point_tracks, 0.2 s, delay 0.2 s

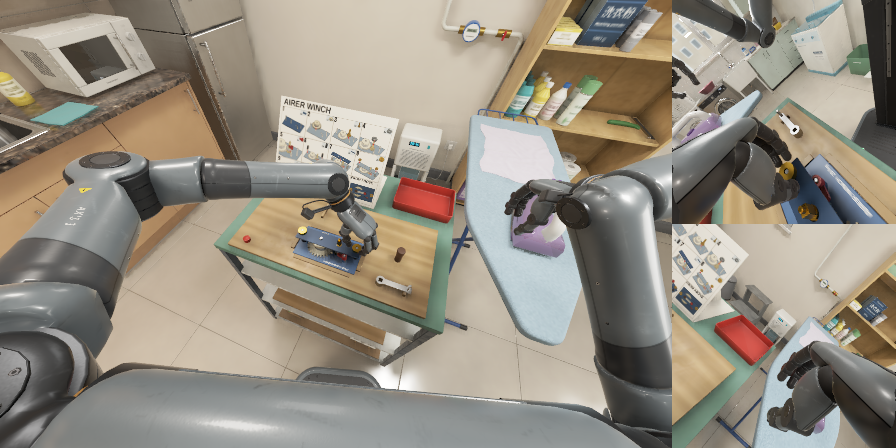R 397 -10 489, -1 61 79, 25 -77 59, 38, tips 17 19 124, 26 74 125, 6 74 125, -13 40 67. L 57 62 625, -1 61 79, -87 -40 29, 27, tips 17 -24 123, 25 -67 124, 6 -69 125, -13 -42 57. Camera 614, 0 -61 -79
0: (561.4, 176.0, 0.394)
1: (519.9, 229.0, 0.472)
2: (513.7, 208.8, 0.506)
3: (0.017, 0.019, 0.124)
4: (0.026, 0.074, 0.125)
5: (0.006, 0.074, 0.125)
6: (-0.013, 0.040, 0.067)
10: (359.7, 218.4, 0.531)
11: (347.9, 241.8, 0.632)
12: (362.9, 249.0, 0.619)
13: (0.017, -0.024, 0.123)
14: (0.025, -0.067, 0.124)
15: (0.006, -0.069, 0.125)
16: (-0.013, -0.042, 0.057)

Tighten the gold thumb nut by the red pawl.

0: (561.6, 176.1, 0.394)
1: (520.1, 229.0, 0.472)
2: (513.9, 208.8, 0.506)
6: (-0.013, 0.041, 0.067)
10: (360.1, 218.3, 0.530)
11: (347.7, 246.7, 0.622)
12: (364.6, 244.6, 0.626)
13: (0.016, -0.024, 0.123)
14: (0.025, -0.069, 0.124)
15: (0.006, -0.070, 0.125)
16: (-0.013, -0.040, 0.066)
